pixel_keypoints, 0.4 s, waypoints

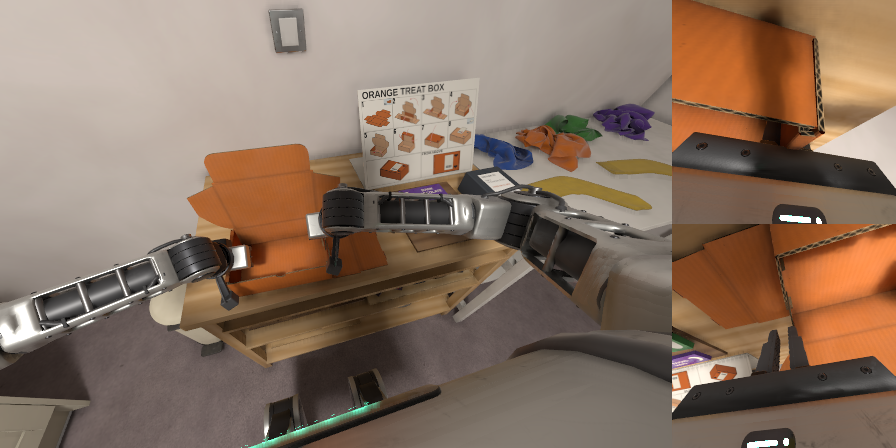R -13 14 544, -11 16 98, -98 15 -14, 13. L -249 96 568, -10 19 98, -98 16 -13, 9. Base. Head -15 50. Camera 516, 0 -64 -76

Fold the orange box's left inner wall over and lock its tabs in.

R551481517537505507525507502 L381560522399561520407558517 B500500500
